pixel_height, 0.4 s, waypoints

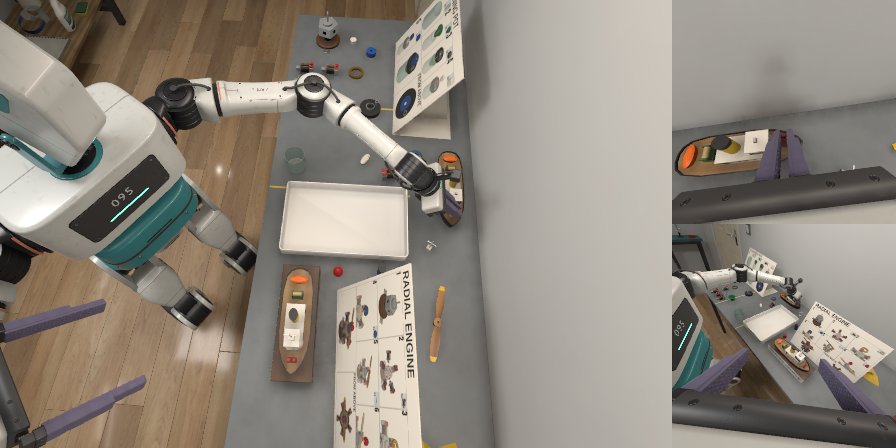R -323 571 52, 60 65 46, 62 -2 -78, 128. L 347 941 450, 64 77 -5, -8 0 -100, 11. Base. Camera 1004, 1 92 40, 100 -1 0

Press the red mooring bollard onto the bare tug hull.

L453212048500501500489 B500500500
